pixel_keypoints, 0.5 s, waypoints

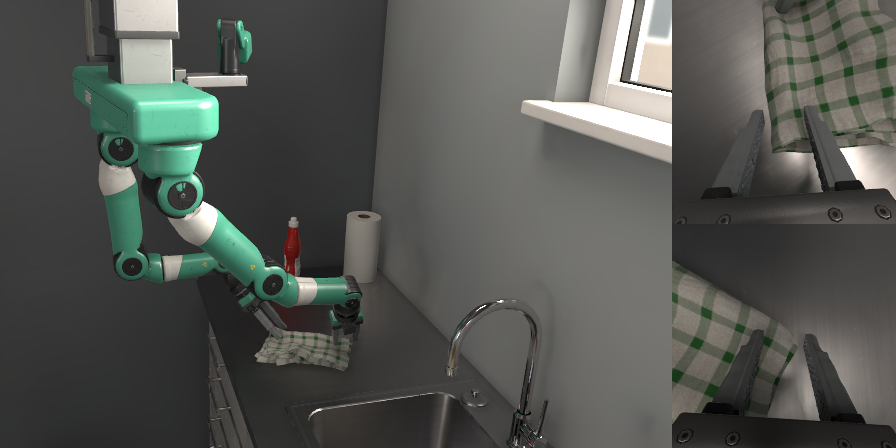R 26 309 1861, 0 61 80, 97 -20 15, 42. L -154 291 1892, 62 77 14, -18 32 -93, 42. Base. Camera 927, 6 -94 -33

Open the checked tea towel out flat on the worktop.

R498614466485650469509644469 L406578488430636483438624479
